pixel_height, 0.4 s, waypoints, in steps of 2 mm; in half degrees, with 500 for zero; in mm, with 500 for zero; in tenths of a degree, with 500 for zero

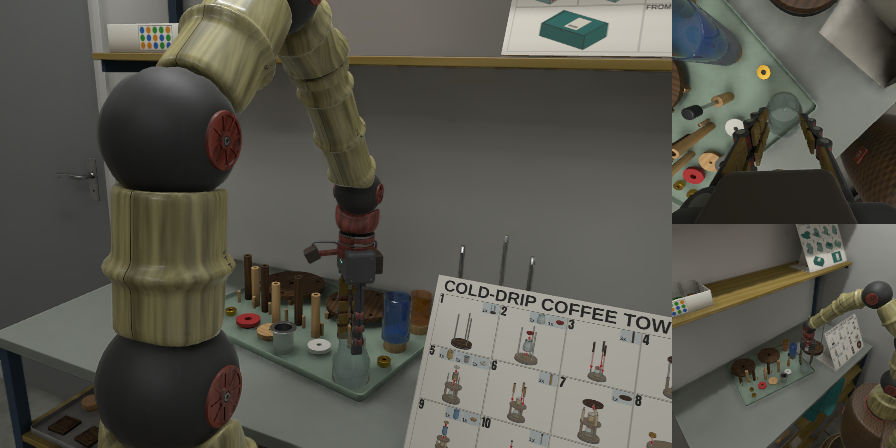R 42 479 892, 0 100 0, 20 1 -98, 50. Base. Camera 1397, 1 28 96, 100 -2 0

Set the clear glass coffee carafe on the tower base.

R363316479500498501491 B500500500
